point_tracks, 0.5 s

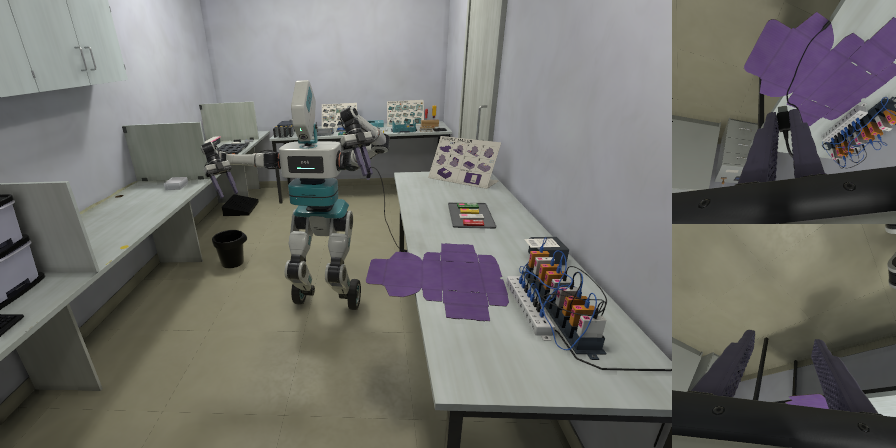R -550 -157 2029, 43 90 -7, 75 -31 59, 70. L 130 -215 1640, 29 95 -12, 89 -22 40, 15. Base. Camera 860, -6 -91 -40
0: (218.4, 171.6, 2.038)
1: (219.8, 194.8, 2.003)
2: (235.7, 190.3, 2.055)
10: (357.7, 144.5, 1.654)
11: (369.8, 170.6, 1.646)
12: (362.7, 172.0, 1.633)
base: (0.000, 0.000, 0.000)

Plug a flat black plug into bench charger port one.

0: (218.4, 171.6, 2.038)
1: (219.8, 194.8, 2.003)
2: (235.7, 190.2, 2.055)
10: (320.0, 130.6, 1.665)
11: (337.7, 147.4, 1.615)
12: (333.9, 150.5, 1.616)
